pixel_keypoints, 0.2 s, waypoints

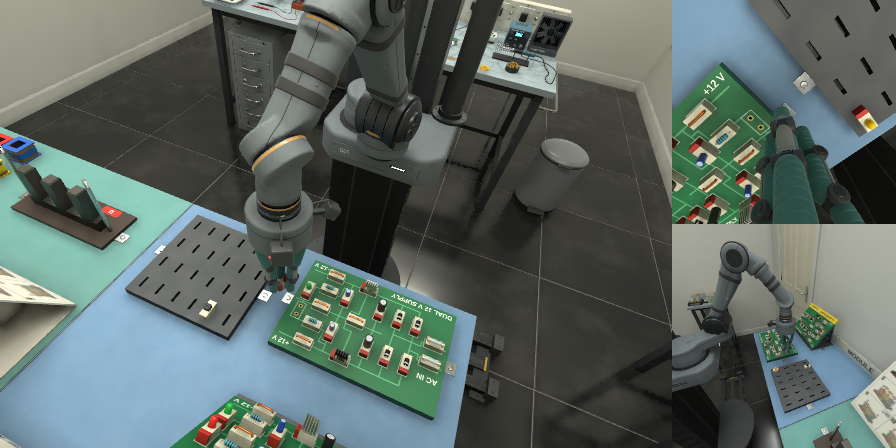R -100 107 688, -9 67 74, -93 -32 18, 19. Base. Camera 1466, 9 -67 -73

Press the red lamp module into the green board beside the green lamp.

R454540493460600499449599487 B500500500
